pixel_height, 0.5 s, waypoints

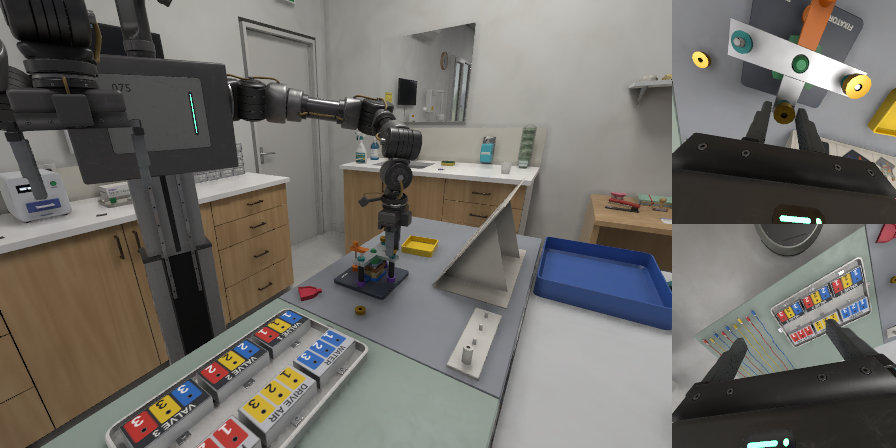R -342 78 423, 0 100 0, 80 0 60, 110. L 149 352 775, 0 100 0, 52 0 86, 34. Camera 465, -1 33 94, 100 3 0

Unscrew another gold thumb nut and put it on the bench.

R095182387 L392248113500613500500
